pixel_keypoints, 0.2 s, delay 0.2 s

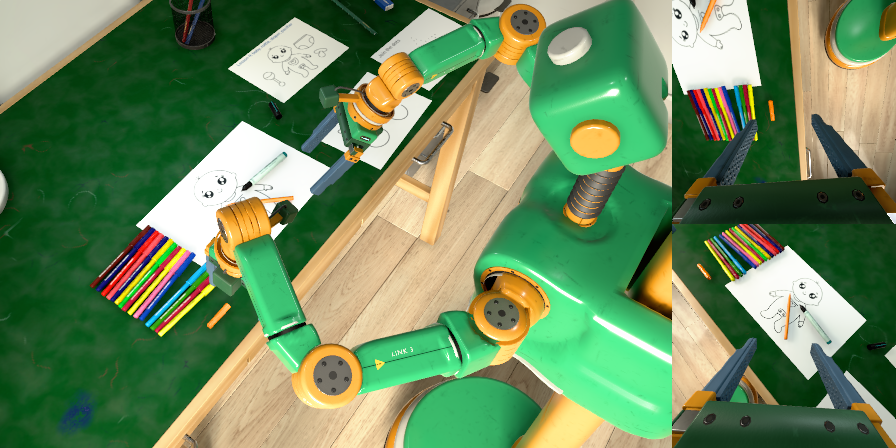R -37 -96 1229, -58 54 61, -18 -82 55, 80. L -139 105 1070, -13 46 88, 80 57 -18, 80. Camera 1791, 4 -58 -82

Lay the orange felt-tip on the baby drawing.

R528338492490444492479371495 L405554500431636500377576500
